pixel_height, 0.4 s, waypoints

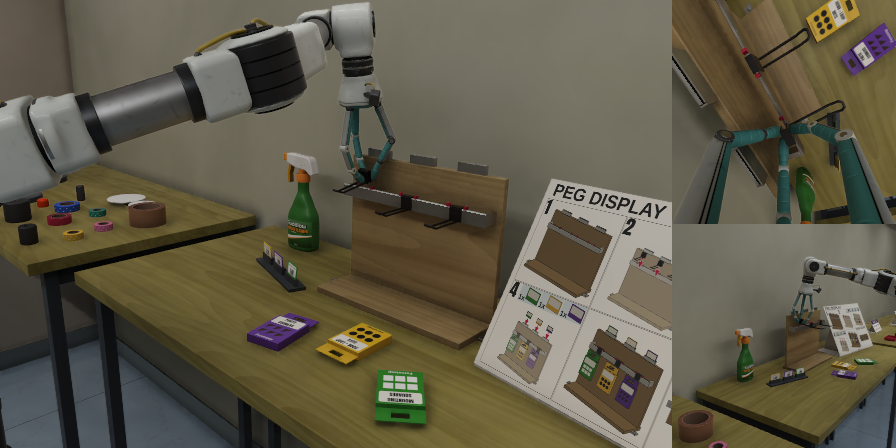R 65 230 1166, 11 99 11, -97 8 23, 11, tips 0 -9 199, 14 8 200, -8 4 198. Base. Camera 485, 0 27 96, 100 -1 0

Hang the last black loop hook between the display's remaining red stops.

R367178248496505496489t500503498i494496498m503500499 B500500500
